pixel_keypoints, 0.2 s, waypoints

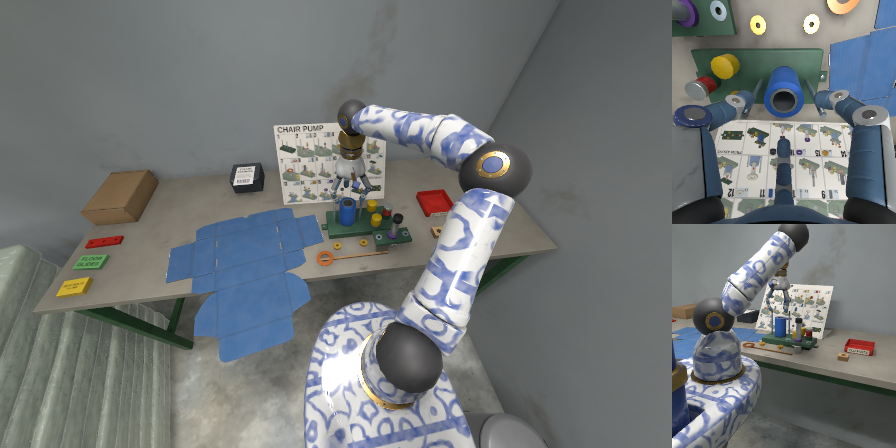R 41 -100 731, 0 62 78, -92 -30 24, 74, tips 0 -45 147, 39 23 147, -39 22 147. Base. Head -10 51. Camera 679, 0 -62 -78

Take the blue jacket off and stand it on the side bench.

R512422541525471536497457537t500500500i500500500m500500500 B500500500 E499499
